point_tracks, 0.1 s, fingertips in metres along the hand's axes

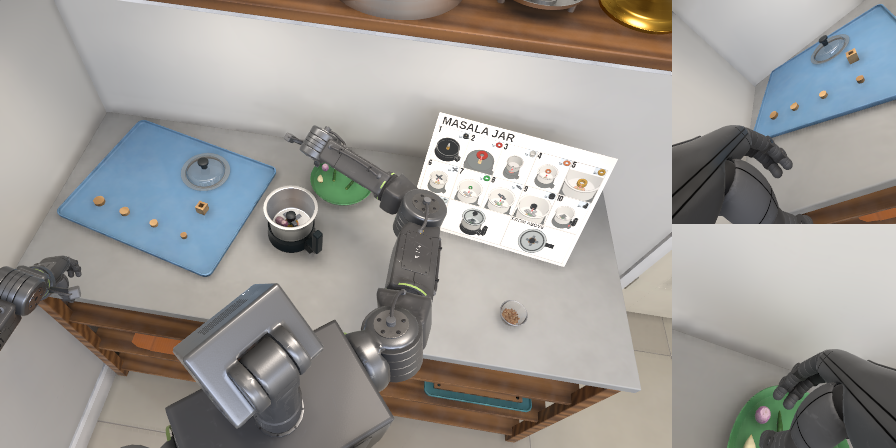R -39 -177 1310, -20 46 86, 49 -72 50, 28, tips 12 19 104, 20 60 105, 5 59 105, -8 34 55, -18 33 50. L -552 128 1013, -5 55 83, 18 82 -54, 44, tips 13 -11 105, 20 -68 105, 5 -68 105, -8 -34 55, -18 -33 50. Base. Camera 1082, 5 -55 -83
0: (329.1, 129.7, 1.206)
1: (316.0, 163.3, 1.298)
2: (324.9, 151.7, 1.322)
3 thumb: (0.012, 0.019, 0.104)
4 index: (0.020, 0.060, 0.105)
5 middle: (0.005, 0.059, 0.105)
6 ring: (-0.008, 0.034, 0.055)
7 little: (-0.018, 0.033, 0.050)
10: (45.5, 255.9, 0.913)
11: (69.4, 298.4, 0.995)
12: (73.0, 270.9, 1.030)
13 thumb: (0.013, -0.011, 0.105)
14 index: (0.020, -0.068, 0.105)
15 middle: (0.005, -0.068, 0.105)
16 ring: (-0.008, -0.034, 0.055)
17 little: (-0.018, -0.033, 0.050)
base: (0.000, 0.000, 0.000)

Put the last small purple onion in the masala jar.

0: (334.3, 128.9, 1.237)
1: (319.7, 159.4, 1.332)
2: (331.1, 149.7, 1.354)
6 ring: (-0.008, 0.034, 0.054)
7 little: (-0.017, 0.033, 0.050)
10: (45.4, 256.1, 0.913)
11: (69.3, 298.6, 0.995)
12: (72.9, 271.0, 1.030)
14 index: (0.020, -0.067, 0.105)
17 little: (-0.017, -0.033, 0.050)
